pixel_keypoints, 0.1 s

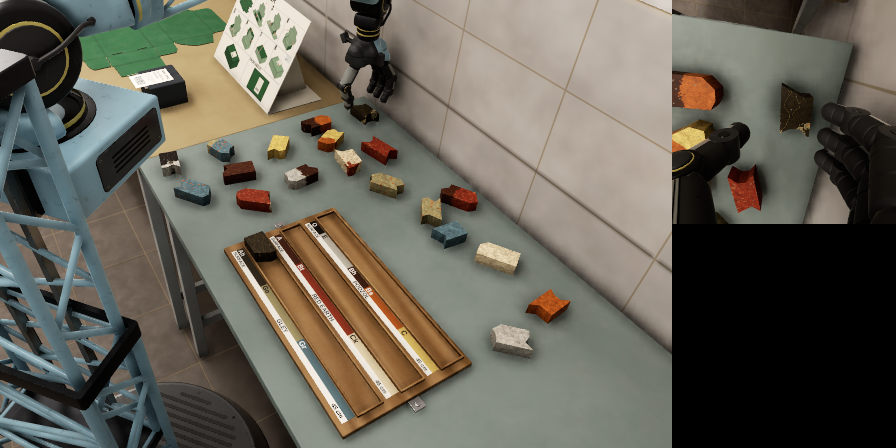R 77 -356 1557, -3 71 70, 81 -40 44, 76, tips 0 -51 176, 30 49 178, 0 48 178, -30 49 178. Base. Camera 889, 4 -73 -69

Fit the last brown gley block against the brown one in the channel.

R529250501512318500541300502t500500500i500500500m500500500r500500500 B500500500
